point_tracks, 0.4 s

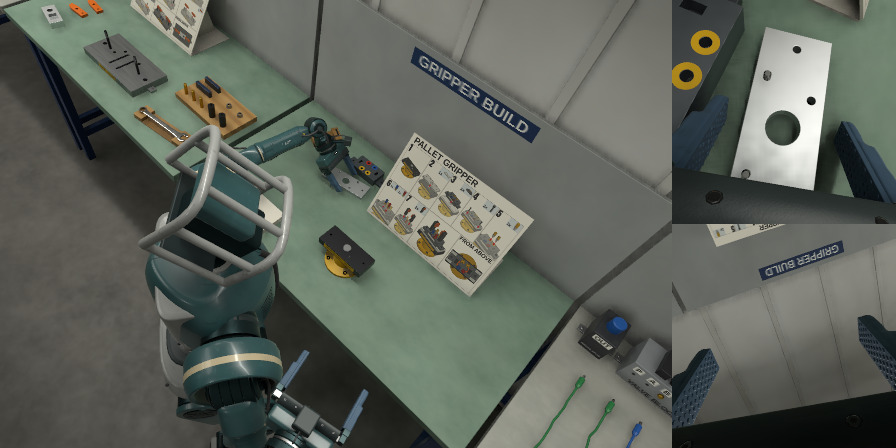R -7 265 830, 49 -64 59, -84 -52 15, 110. L 33 -148 1621, 47 76 45, -55 65 -52, 84. Base. Camera 1253, 11 -56 -82
0: (293.1, 439.6, 0.759)
1: (363.1, 398.4, 0.821)
2: (299.7, 355.8, 0.840)
10: (327.8, 149.5, 1.567)
11: (336.3, 188.4, 1.594)
12: (353.0, 169.7, 1.648)
base: (0.000, 0.000, 0.000)

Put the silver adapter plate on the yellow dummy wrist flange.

10: (327.8, 149.5, 1.567)
11: (339.6, 184.9, 1.604)
12: (350.0, 173.2, 1.638)
